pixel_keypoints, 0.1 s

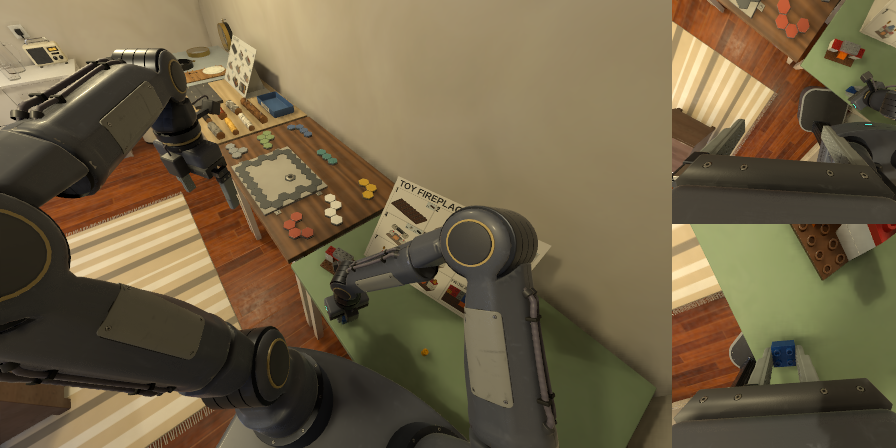R 28 271 747, 0 65 76, 93 -28 24, 31. L -263 -64 529, 0 65 76, 91 32 -28, 110. Base. Camera 764, 0 -65 -76

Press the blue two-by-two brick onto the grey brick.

R510609500506637505511633496 L349377500399467500352440500 B500500500
